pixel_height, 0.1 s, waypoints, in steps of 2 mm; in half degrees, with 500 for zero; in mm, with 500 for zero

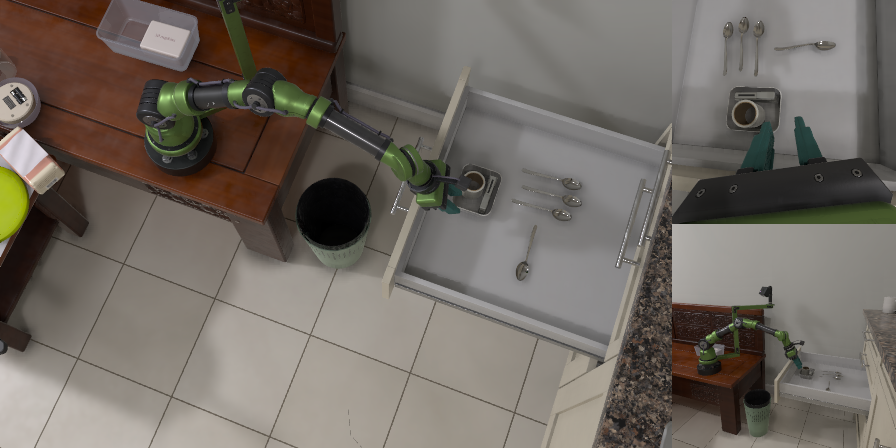R 161 1625 594, 49 87 -6, -14 2 -99, 31. Camera 2208, -5 95 32, 100 6 0

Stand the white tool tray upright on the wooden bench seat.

R457201280510518502500
